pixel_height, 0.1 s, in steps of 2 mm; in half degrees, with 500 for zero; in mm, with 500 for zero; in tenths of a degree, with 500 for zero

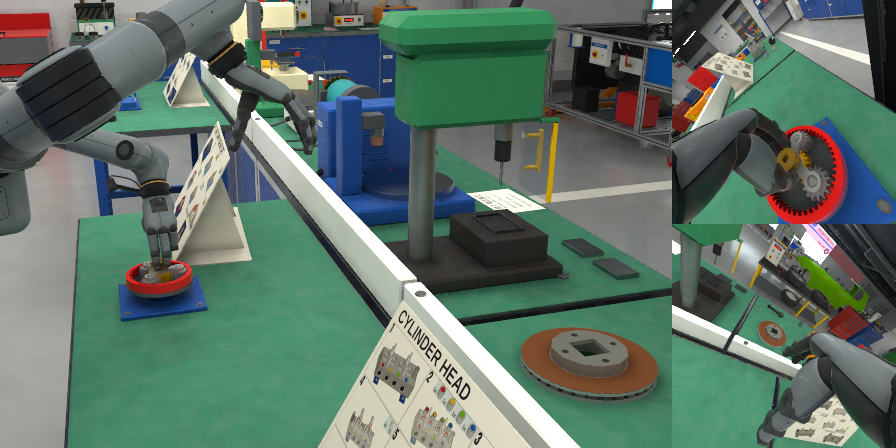R -106 304 1221, 0 100 0, 100 0 2, 96, tips 17 -13 122, 29 106 123, 6 107 125, -18 107 121. L -390 645 1558, 2 100 0, -37 1 93, 32, tips 17 -22 124, 26 -71 125, 6 -70 124, -13 -40 62. Base. Camera 1559, 0 34 94, 100 1 0

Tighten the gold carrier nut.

R270142628500500500500 L157259457499449501504t500501500i500498500m500498500r500500500 B500500500
